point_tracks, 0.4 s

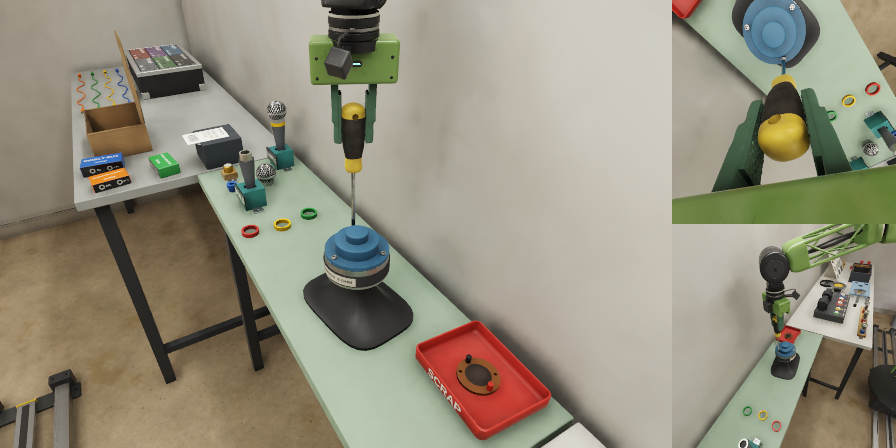R 25 -119 606, 2 82 57, -100 2 1, 32. Base. Camera 530, -2 -82 -57
0: (352.7, 52.4, 0.538)
1: (370.5, 139.8, 0.606)
2: (334.1, 140.5, 0.606)
base: (0.000, 0.000, 0.000)

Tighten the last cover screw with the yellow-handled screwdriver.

0: (352.5, 58.1, 0.542)
1: (359.0, 144.5, 0.610)
2: (345.2, 144.7, 0.610)
